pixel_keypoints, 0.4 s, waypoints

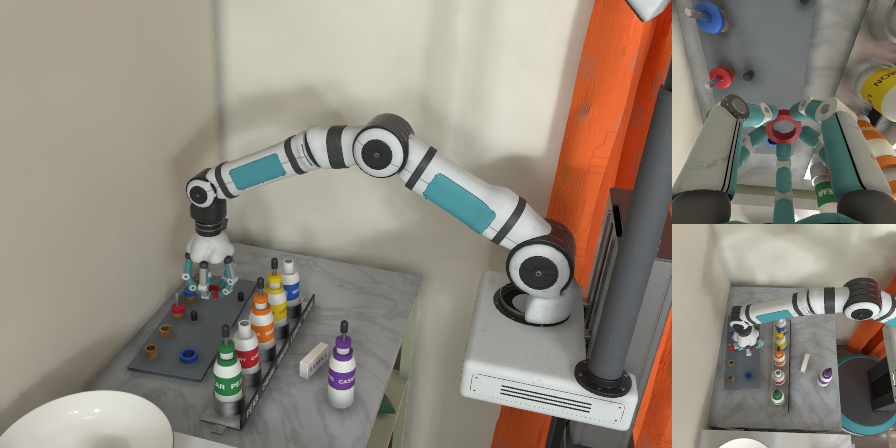R -282 146 1569, -4 88 47, 46 43 -77, 35, tips 0 -24 146, 22 -7 146, 15 20 146, -16 21 146, -24 -8 146. Base. Camera 995, 4 -88 -46

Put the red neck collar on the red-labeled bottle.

R385513443384579442391593448t500510496i485504493m492490494r509489494l515504493 B500500500
